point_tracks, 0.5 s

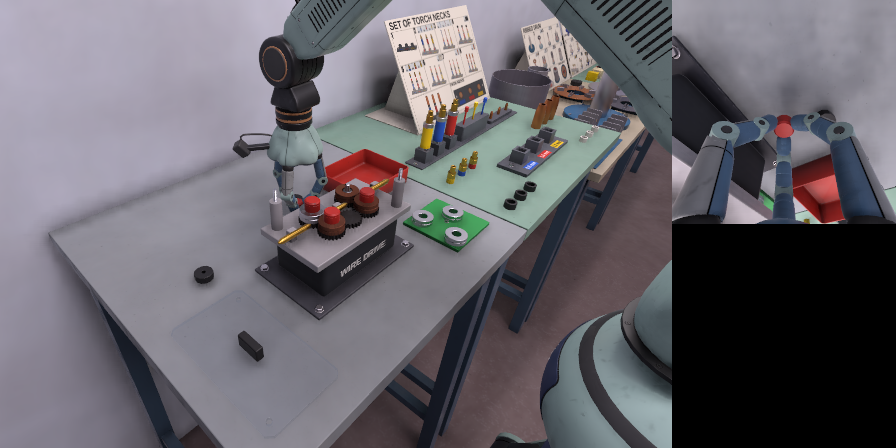R -72 -43 769, -2 81 58, 25 -56 79, 18, tips 0 -17 146, 15 9 146, -14 8 146. Base. Camera 467, 3 -81 -59
0: (293.9, 139.5, 0.700)
1: (292.9, 205.0, 0.755)
2: (299.4, 194.6, 0.784)
3: (0.000, -0.017, 0.146)
4: (0.015, 0.009, 0.146)
5: (-0.014, 0.008, 0.146)
base: (0.000, 0.000, 0.000)

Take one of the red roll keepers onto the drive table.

0: (291.8, 155.1, 0.720)
1: (291.8, 215.5, 0.781)
2: (295.9, 208.6, 0.800)
3: (0.000, -0.016, 0.145)
4: (0.013, 0.008, 0.144)
5: (-0.012, 0.006, 0.145)
